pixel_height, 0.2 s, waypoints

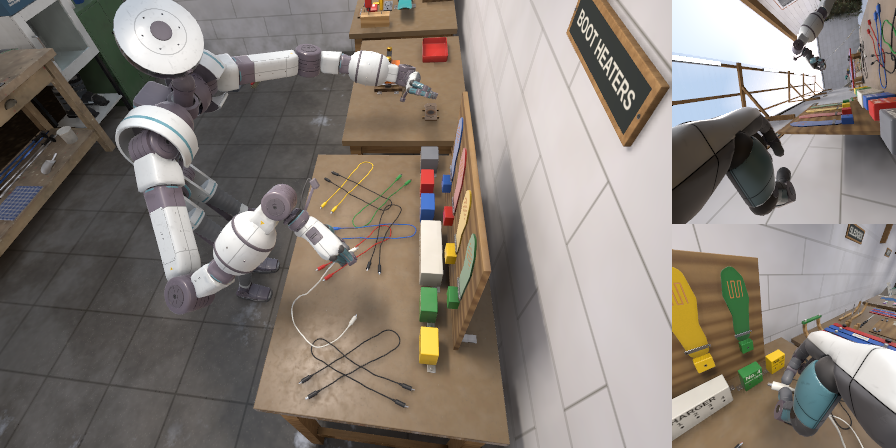R -62 872 581, 48 87 15, 41 -7 -91, 0, tips 25 43 133, 28 70 136, 8 56 78. L 297 873 1316, 72 7 -69, 54 57 62, 10, tips 24 -36 133, 26 -80 135, 8 -54 93. Base. Camera 1127, -9 78 62, 99 11 0

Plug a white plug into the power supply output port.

R352235297506509504500t501512495i501488494m500499501 L433095254500500500499t500500500i500500500m500500500 B500500500
